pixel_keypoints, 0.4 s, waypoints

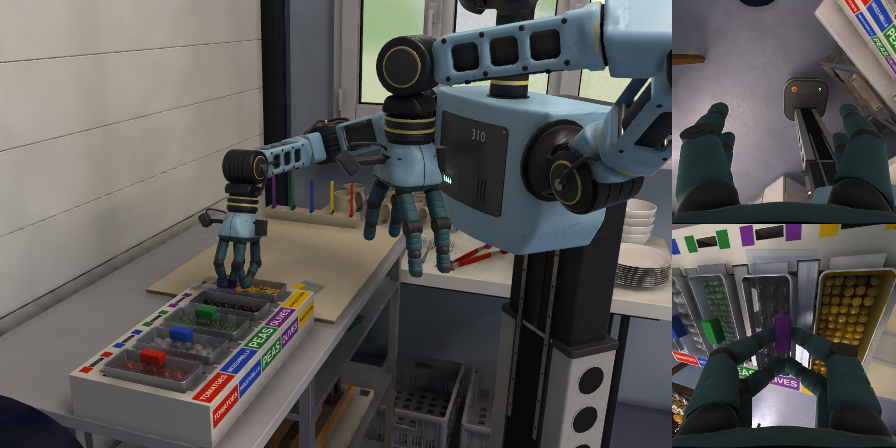R -191 110 1241, -8 100 3, 32 0 95, 10, tips 18 -14 130, 19 12 131, -19 6 127, -19 -4 127. L 86 27 811, -1 95 32, -36 -30 88, 112, tips 19 66 131, 19 -66 131, -19 -66 131, -19 66 131. Base. Camera 619, 1 -95 -32

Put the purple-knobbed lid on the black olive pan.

R402489470399584489404580481t500516493i500477488m500485492r500514492 L571390500545507500592558500 B500500500
